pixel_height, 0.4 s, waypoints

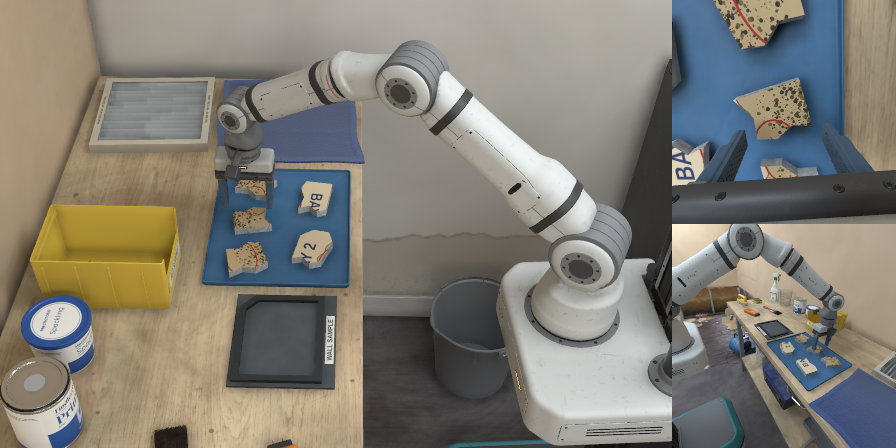R -167 1188 1338, 0 100 0, -100 0 7, 78. Base. Camera 1237, 1 68 73, 100 -1 0

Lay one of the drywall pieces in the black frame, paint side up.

R247208030500500500500 B500500500
